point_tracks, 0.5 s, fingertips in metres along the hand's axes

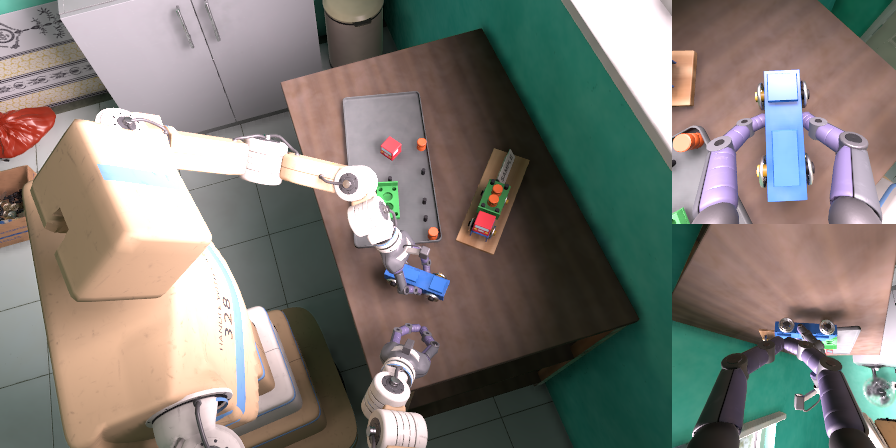R 169 216 1155, 37 -32 87, -91 -31 27, 0, tips 0 -7 146, 0 6 147. L 189 124 1264, 53 59 61, -43 81 -41, 34, tips 0 26 145, 0 -25 146. Base. Camera 1257, -6 -43 -90
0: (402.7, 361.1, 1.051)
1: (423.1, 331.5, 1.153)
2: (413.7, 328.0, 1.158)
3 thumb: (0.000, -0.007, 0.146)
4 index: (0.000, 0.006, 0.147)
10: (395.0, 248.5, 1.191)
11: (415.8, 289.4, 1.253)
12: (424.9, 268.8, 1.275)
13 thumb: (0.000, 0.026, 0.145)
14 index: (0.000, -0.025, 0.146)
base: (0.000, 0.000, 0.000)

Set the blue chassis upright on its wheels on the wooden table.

0: (404.9, 358.6, 1.049)
1: (423.1, 331.3, 1.154)
2: (413.8, 327.4, 1.159)
3 thumb: (0.000, -0.005, 0.144)
4 index: (0.000, 0.002, 0.145)
10: (395.3, 250.8, 1.192)
11: (416.5, 287.6, 1.261)
12: (423.3, 272.5, 1.276)
13 thumb: (0.000, -0.001, 0.135)
14 index: (0.000, 0.014, 0.127)
